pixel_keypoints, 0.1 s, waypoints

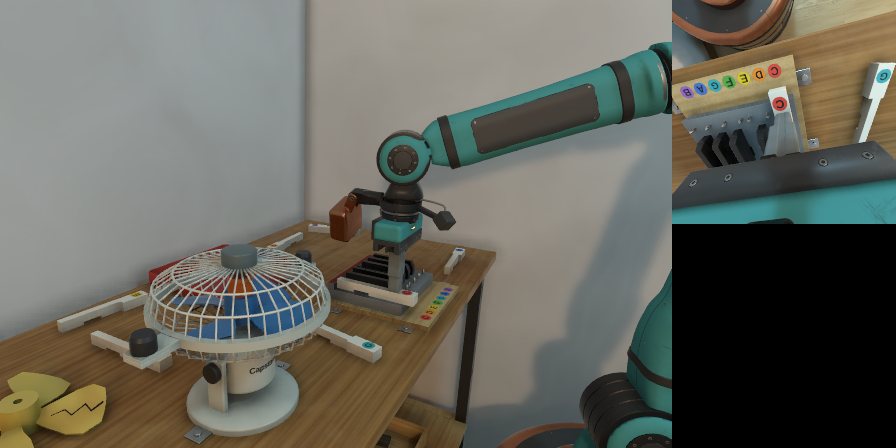R 105 105 805, -3 96 27, -48 22 -85, 0. Camera 373, 2 -96 -27

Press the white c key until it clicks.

R561501504560595504556601504
